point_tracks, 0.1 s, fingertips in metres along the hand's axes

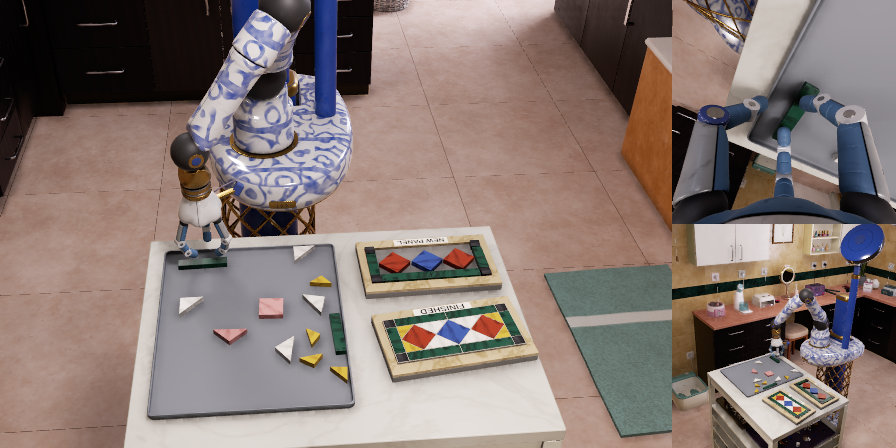R -273 46 1803, 2 73 68, 7 68 -73, 42, tips 0 -29 147, 25 14 147, -26 15 147. Base. Camera 2001, 1 -79 -61
0: (198.0, 202.1, 1.721)
1: (206.1, 234.8, 1.826)
2: (204.9, 255.3, 1.780)
3 thumb: (0.000, -0.029, 0.147)
4 index: (0.025, 0.014, 0.147)
5 middle: (-0.026, 0.015, 0.147)
base: (0.000, 0.000, 0.000)

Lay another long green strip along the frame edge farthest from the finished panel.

0: (198.4, 202.1, 1.721)
1: (210.7, 237.0, 1.822)
2: (198.5, 256.0, 1.777)
5 middle: (-0.025, 0.015, 0.147)
